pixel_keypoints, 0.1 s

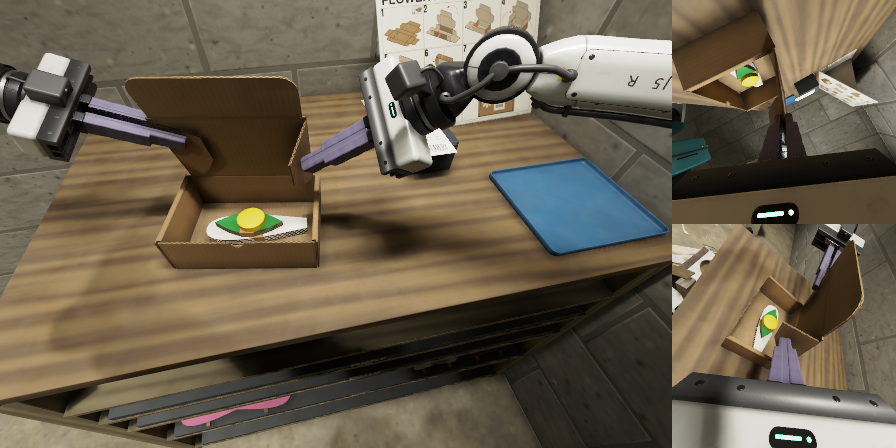R -35 -90 453, -75 25 61, -19 -97 16, 0. L -232 -129 451, 91 16 39, 0 -93 38, 8. Base. Head -3 50. Camera 1264, 0 -64 -77

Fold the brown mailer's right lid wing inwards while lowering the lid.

R542374510476434507473416507 L241360488344375492342396503 B500500500 E501500
